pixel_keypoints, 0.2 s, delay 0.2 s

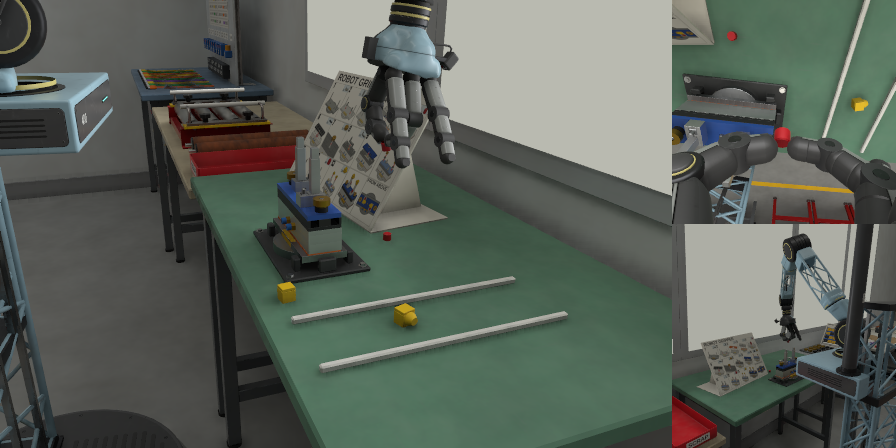R 79 -129 892, -16 94 30, 42 34 -84, 8, tips 0 -18 158, 30 122 159, 0 13 161, -30 102 174. Base. Camera 423, 1 -93 -36

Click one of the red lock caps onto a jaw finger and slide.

R593324569569426554575431563t500511493i500500500m500482489r500501499 B500500500
